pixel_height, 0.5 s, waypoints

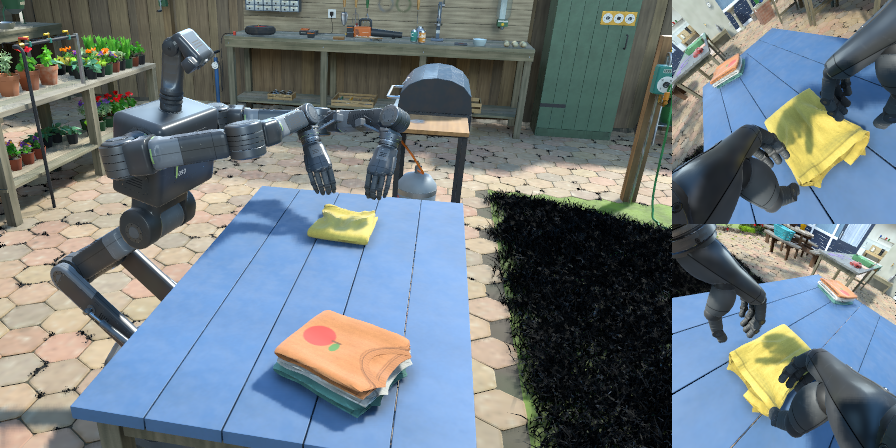R -6 610 1613, 24 96 16, 22 11 -97, 36, tips 15 21 124, 21 72 125, 4 72 125, -12 72 121, -27 75 109. L 125 610 1579, -5 98 17, 34 -14 93, 36, tips 15 -21 124, 21 -72 125, 4 -72 125, -12 -73 122, -28 -75 109. Base. Camera 708, 1 42 91, 100 -2 0

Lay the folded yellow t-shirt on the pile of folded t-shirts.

R329185097500500500499t500500500l500500500 L372190097500500500499t500500500i500500500m500499500r500500500l500500500 B503475488
